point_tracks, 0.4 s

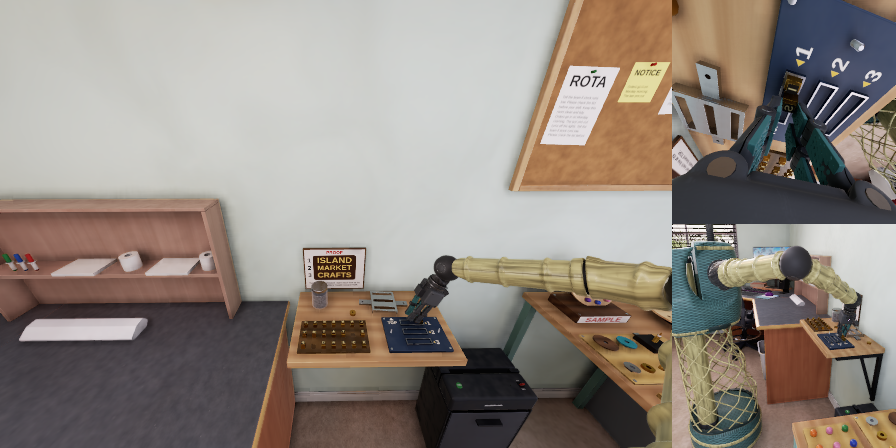R 298 348 858, -37 85 37, 1 41 -91, 17. Base. Camera 728, 0 -91 -41
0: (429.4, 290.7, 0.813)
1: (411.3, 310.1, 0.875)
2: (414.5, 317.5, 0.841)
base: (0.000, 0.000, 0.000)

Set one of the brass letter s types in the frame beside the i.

0: (429.8, 291.6, 0.816)
1: (412.1, 311.7, 0.874)
2: (414.6, 317.5, 0.848)
base: (0.000, 0.000, 0.001)
